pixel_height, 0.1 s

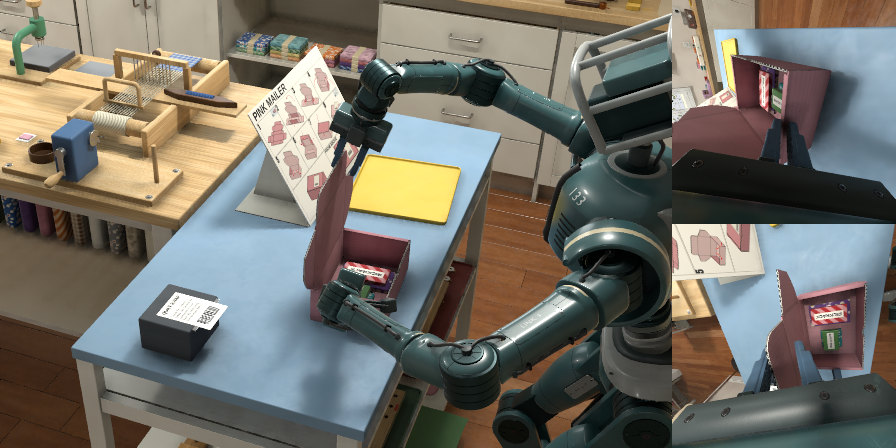R 42 933 1612, -29 95 8, 91 31 -27, 31. L 53 1116 1410, 11 59 80, -31 78 -54, 10. Base. Camera 1199, 1 56 83, 100 -3 0

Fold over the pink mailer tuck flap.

R344165262500500501483 L348301074499500500499 B500500500
